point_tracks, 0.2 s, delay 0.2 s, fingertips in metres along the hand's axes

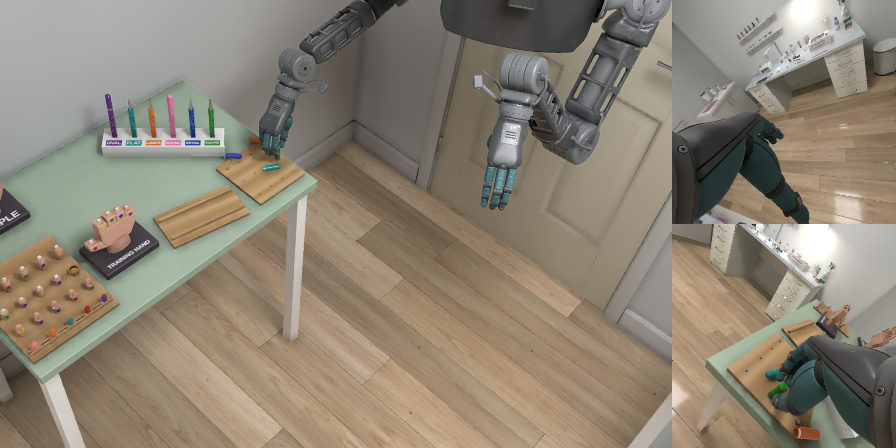R -150 -198 2116, -7 65 76, -50 64 -59, 18, tips 15 30 124, 24 64 125, 6 64 125, -10 40 66. L 307 -85 1635, -7 65 76, 19 -74 65, 96, tips 15 12 123, 21 -106 124, 4 -106 125, -13 -107 122. Base. Camera 2301, 7 -65 -76
0: (277.8, 111.6, 2.025)
1: (280.8, 142.1, 2.128)
2: (272.8, 150.8, 2.105)
3 thumb: (0.015, 0.030, 0.124)
4 index: (0.024, 0.064, 0.125)
5 middle: (0.006, 0.064, 0.125)
6 ring: (-0.010, 0.040, 0.066)
10: (502.4, 136.6, 1.544)
11: (490.8, 160.3, 1.672)
12: (486.7, 201.3, 1.597)
13 thumb: (0.015, 0.012, 0.123)
14 index: (0.021, -0.106, 0.124)
15 middle: (0.004, -0.106, 0.125)
16 ring: (-0.013, -0.107, 0.122)
base: (0.000, 0.000, 0.000)

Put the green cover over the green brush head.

0: (277.8, 111.6, 2.025)
1: (279.8, 143.2, 2.125)
2: (273.8, 149.7, 2.108)
3 thumb: (0.015, 0.035, 0.124)
4 index: (0.024, 0.060, 0.125)
5 middle: (0.006, 0.059, 0.125)
10: (502.5, 136.6, 1.544)
11: (490.9, 160.2, 1.672)
12: (486.8, 201.2, 1.597)
